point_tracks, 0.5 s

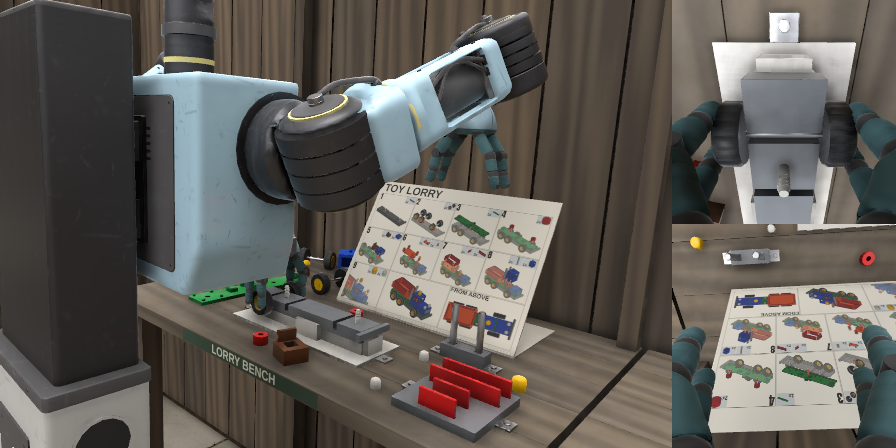R 238 -84 987, -4 98 18, -71 -15 69, 112, tips 19 -66 131, 19 66 131, -19 66 131, -19 -66 131. L -120 140 1095, -4 98 18, 68 -10 73, 90, tips 19 53 132, 19 -53 132, -19 -53 132, -19 53 132. Base. Camera 389, 4 -98 -18
0: (471.2, 109.6, 0.966)
1: (498.6, 180.5, 0.942)
2: (435.3, 173.5, 1.033)
3: (0.019, -0.066, 0.131)
4: (0.019, 0.066, 0.131)
5: (-0.019, 0.066, 0.131)
6: (-0.019, -0.066, 0.131)
10: (276.6, 234.3, 1.074)
11: (295.4, 287.3, 1.135)
12: (254.0, 298.1, 1.055)
13: (0.019, 0.053, 0.132)
14: (0.019, -0.053, 0.132)
15: (-0.019, -0.053, 0.132)
16: (-0.019, 0.053, 0.132)
base: (0.000, 0.000, 0.000)

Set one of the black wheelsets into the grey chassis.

0: (471.1, 109.6, 0.966)
1: (498.5, 180.4, 0.942)
2: (435.2, 173.5, 1.033)
10: (276.4, 235.3, 1.074)
11: (291.8, 289.1, 1.128)
12: (257.9, 298.0, 1.063)
13: (0.019, 0.049, 0.133)
14: (0.019, -0.047, 0.133)
15: (-0.019, -0.047, 0.133)
16: (-0.019, 0.046, 0.133)
